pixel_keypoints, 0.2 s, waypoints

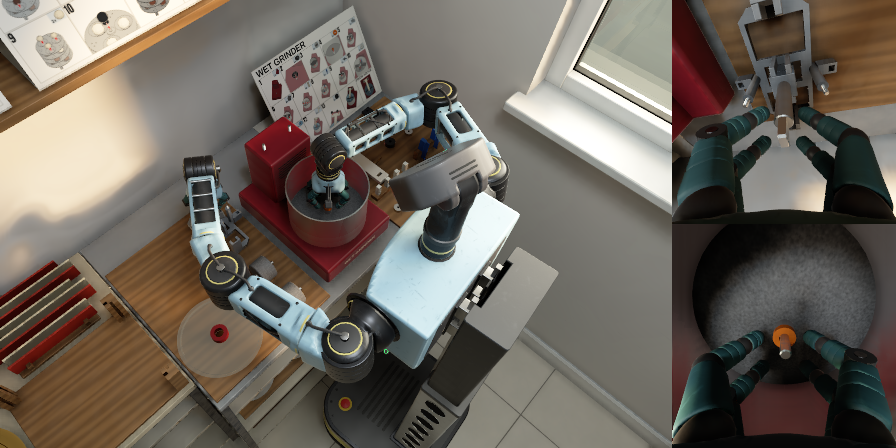R -22 -68 1418, -2 45 89, -100 1 -3, 39, tips 19 -27 131, 19 27 131, -19 25 131, -19 -24 131. L -345 -52 1406, -16 32 94, -83 48 -30, 28, tips 19 22 131, 19 -22 131, -19 -22 131, -19 22 131. Base. Camera 1311, 1 -52 -85

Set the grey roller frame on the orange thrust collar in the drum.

R490426500500461500481461500t500500500i500500500m500502500r500498500 L368444500364475501378464499t500494500i500505500m500506500r500494500 B500500500
